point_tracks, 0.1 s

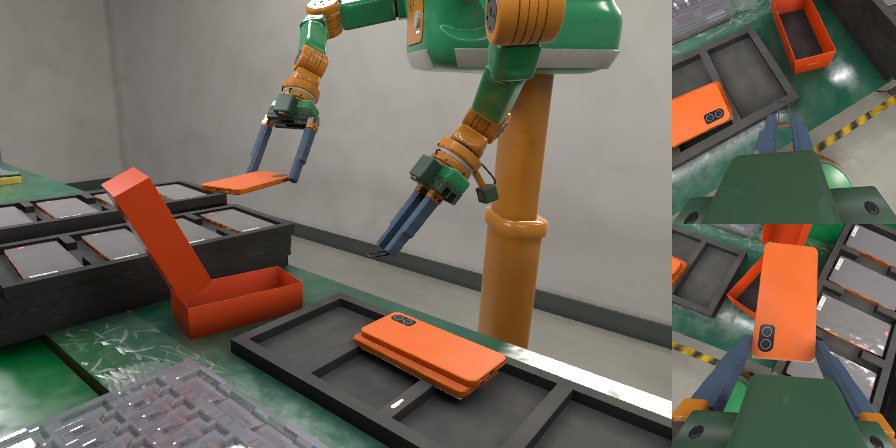R -109 -89 877, -27 92 -29, -90 -14 42, 75. L 79 30 745, -61 79 4, -36 -32 88, 16. Camera 331, 1 -96 -27
0: (292.6, 112.2, 0.912)
1: (295.7, 174.2, 0.857)
2: (249.4, 169.0, 0.897)
10: (439.3, 178.3, 0.740)
11: (383.5, 238.9, 0.761)
12: (394.5, 247.5, 0.729)

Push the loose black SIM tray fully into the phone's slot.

0: (292.9, 117.0, 0.918)
1: (291.8, 178.5, 0.866)
2: (251.9, 173.5, 0.904)
10: (426.0, 170.6, 0.740)
11: (370.8, 229.1, 0.773)
12: (376.2, 236.8, 0.747)
